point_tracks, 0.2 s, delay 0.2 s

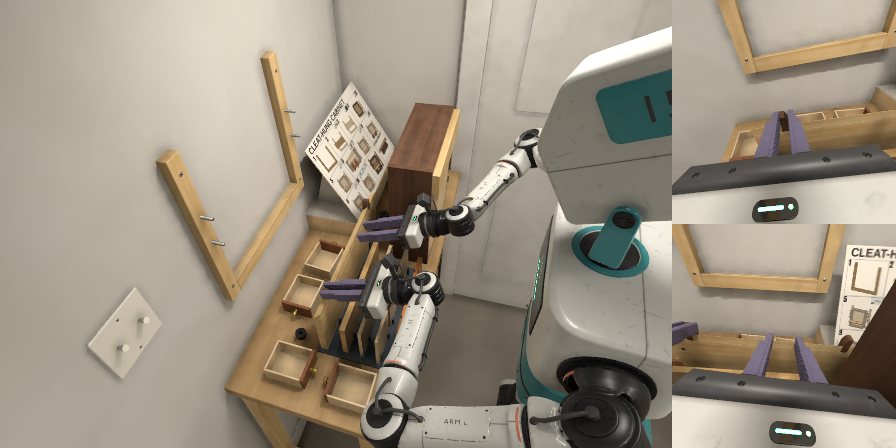R 81 20 1172, -85 11 52, 35 -62 70, 40. L -21 164 1058, -84 9 53, 34 -68 65, 15. Base. Camera 1040, -11 -70 -70
0: (405.5, 225.8, 1.110)
1: (361.2, 237.4, 1.151)
2: (367.7, 223.6, 1.193)
10: (369.6, 289.2, 0.994)
11: (329.1, 284.0, 1.069)
12: (324.1, 295.1, 1.046)
base: (0.000, 0.000, 0.000)

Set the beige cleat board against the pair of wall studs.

0: (405.5, 225.7, 1.110)
1: (361.2, 237.3, 1.151)
2: (367.8, 223.6, 1.193)
10: (370.6, 280.3, 0.985)
11: (328.5, 278.4, 1.055)
12: (325.5, 284.4, 1.041)
